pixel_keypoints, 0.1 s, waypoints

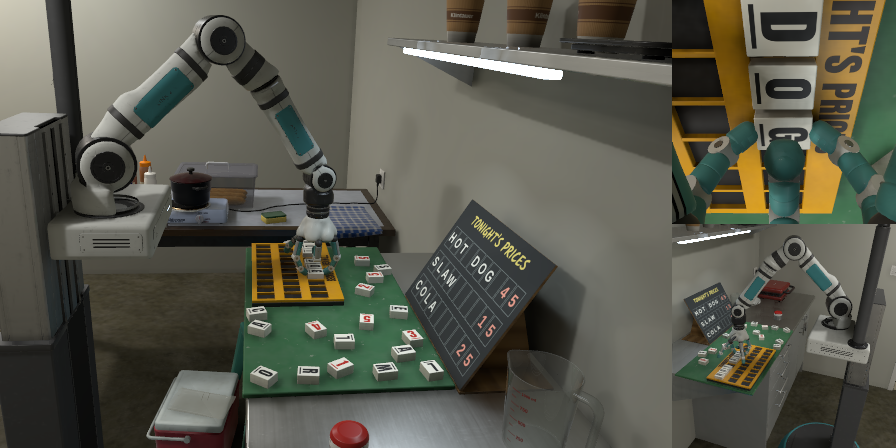R -55 119 1520, -5 95 32, 69 27 -67, 95, tips 0 -119 127, 111 -36 129, 17 21 147, 13 -17 93, -26 -9 147. Base. Camera 653, 5 -95 -32

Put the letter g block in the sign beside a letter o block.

R480502500465555498492575502t500501500i500500500m497500500r500501500l503503500 B501500500
